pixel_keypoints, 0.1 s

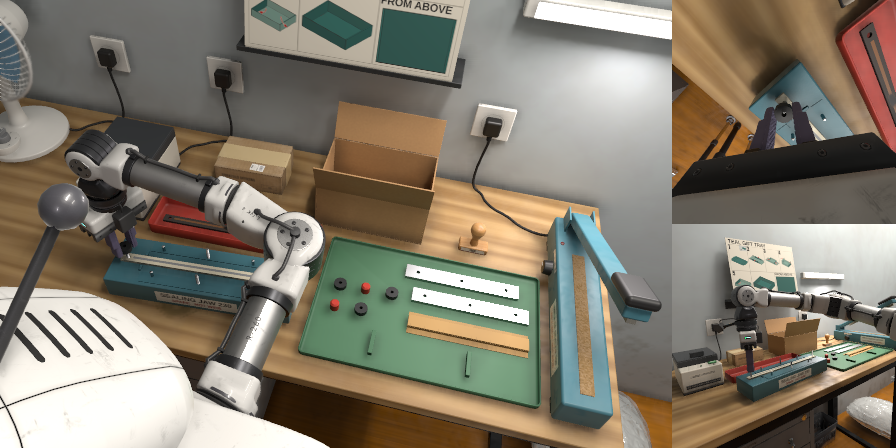R -402 41 1086, -5 68 73, 60 -57 56, 23. Base. Camera 945, 5 -67 -74

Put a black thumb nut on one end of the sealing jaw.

R274469505282544506298525503 B500500500
